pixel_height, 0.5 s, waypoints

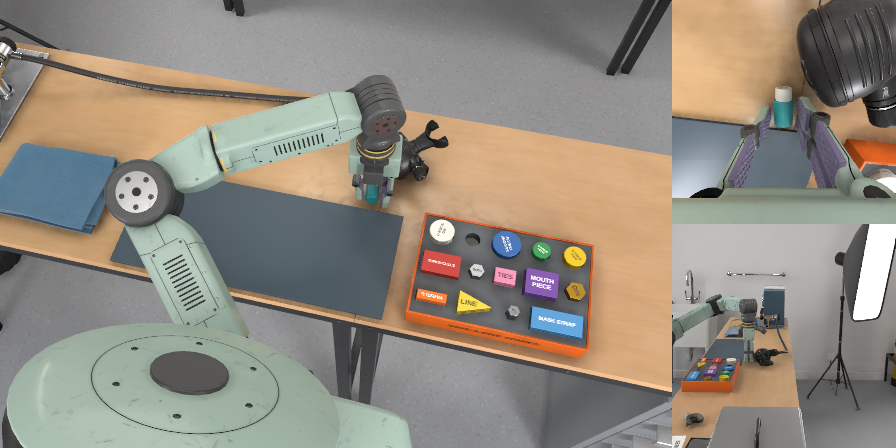R 45 976 577, 0 100 0, 99 0 -11, 33. Camera 1000, -2 89 46, 100 2 0

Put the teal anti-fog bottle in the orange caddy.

R372191022500500499482
